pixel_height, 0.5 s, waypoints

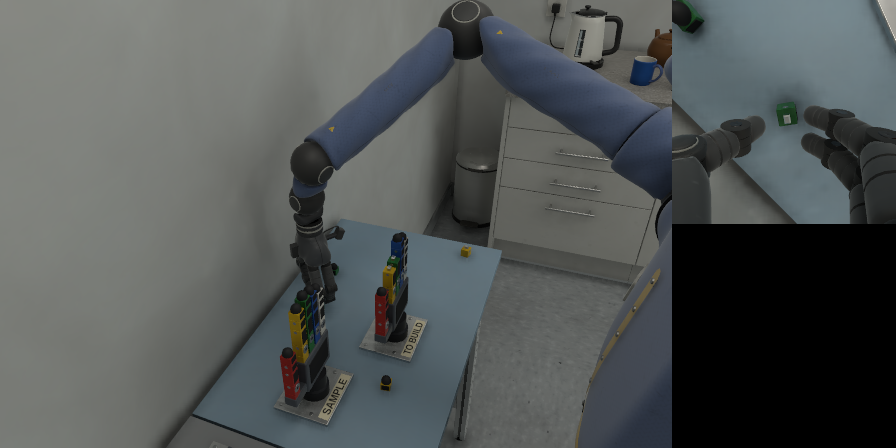R -89 884 1049, 0 100 1, 45 1 -89, 36, tips 0 -30 176, 15 28 178, -15 29 178. Base. Camera 941, -2 55 83, 100 4 0

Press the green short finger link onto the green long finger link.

R315299029500500500484t500508500i500491500m500493500 B500500500
